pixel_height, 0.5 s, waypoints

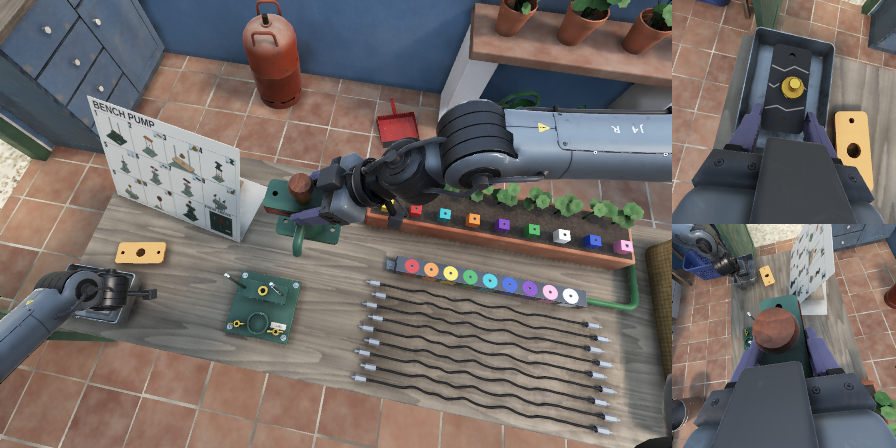R -52 497 236, -72 69 14, 19 0 98, 60. L -596 829 127, -60 79 9, 16 0 99, 59. Base. Camera 881, 0 93 36, 100 0 0

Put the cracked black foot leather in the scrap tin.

R305198389500500501490 L109294027500500498490 B500500500
